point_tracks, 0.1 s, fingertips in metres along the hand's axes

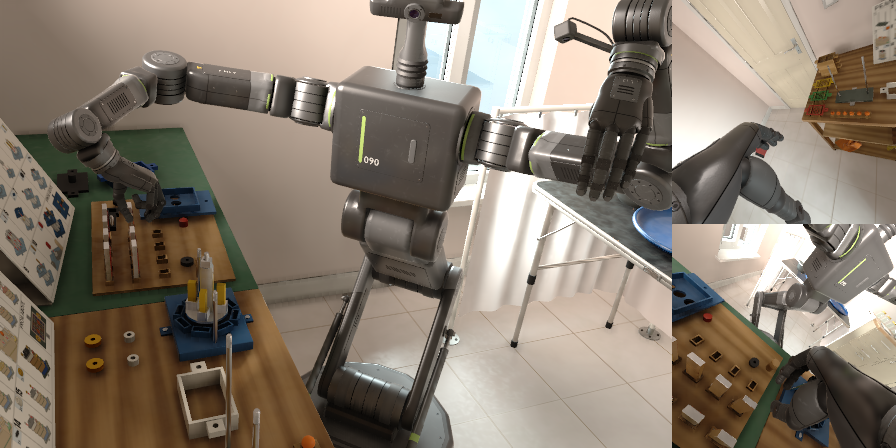R -402 -18 1328, -8 88 47, 90 -13 41, 22, tips 15 29 124, 24 66 125, 6 66 126, -10 40 66, -22 39 59. L 357 -71 915, -8 88 47, 40 -40 82, 96, tips 15 12 123, 21 -106 124, 4 -106 125, -13 -107 122, -28 -104 102. Base. Camera 816, 8 -88 -47
0: (134.2, 159.5, 1.272)
1: (127.1, 215.3, 1.320)
2: (148.3, 212.7, 1.337)
3 thumb: (0.015, 0.029, 0.124)
4 index: (0.024, 0.066, 0.125)
5 middle: (0.006, 0.066, 0.126)
6 ring: (-0.010, 0.040, 0.066)
7 little: (-0.022, 0.039, 0.059)
10: (614.0, 89.2, 0.858)
11: (592.8, 159.1, 0.963)
12: (586.0, 187.3, 0.867)
13 thumb: (0.015, 0.012, 0.123)
14 index: (0.021, -0.106, 0.124)
15 middle: (0.004, -0.106, 0.125)
16 ring: (-0.013, -0.107, 0.122)
17 little: (-0.028, -0.104, 0.102)
base: (0.000, 0.000, 0.000)

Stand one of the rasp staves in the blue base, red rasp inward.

0: (129.0, 166.5, 1.288)
1: (122.2, 220.8, 1.338)
2: (143.3, 219.0, 1.352)
3 thumb: (0.015, 0.029, 0.125)
4 index: (0.023, 0.065, 0.126)
5 middle: (0.006, 0.065, 0.126)
10: (613.9, 89.0, 0.858)
11: (592.7, 158.9, 0.963)
12: (585.9, 187.1, 0.867)
